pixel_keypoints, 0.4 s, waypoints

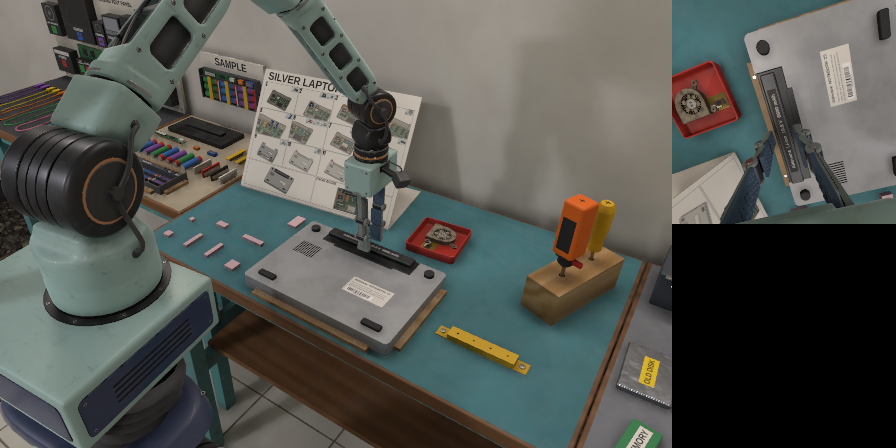R 70 24 1105, 3 83 56, -59 47 -66, 34. Base. Camera 709, -2 -83 -56

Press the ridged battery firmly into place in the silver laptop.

R535438498537510490530520506 B500500500
